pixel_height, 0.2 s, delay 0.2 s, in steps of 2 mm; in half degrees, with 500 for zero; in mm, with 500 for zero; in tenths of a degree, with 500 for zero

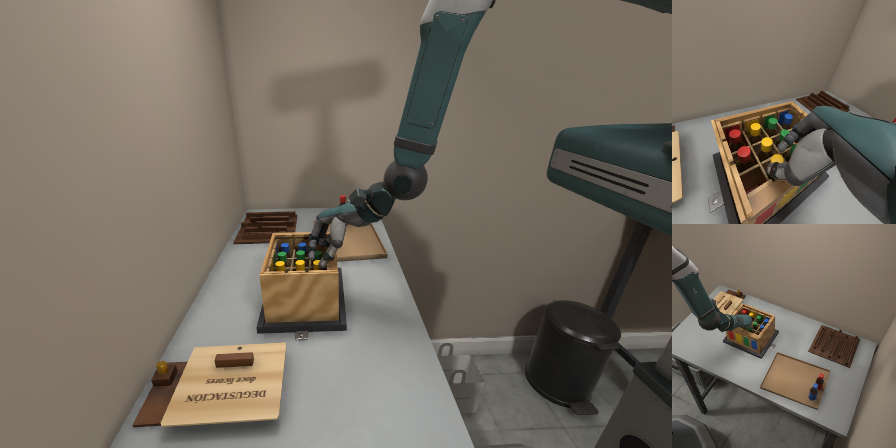R -40 337 564, -40 87 -30, -61 0 79, 12, tips 15 28 124, 15 66 126, 7 44 68. Base. Camera 1254, 0 42 91, 100 1 0

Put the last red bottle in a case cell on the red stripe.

R319242470503501498503t500498500i500502500m500500501
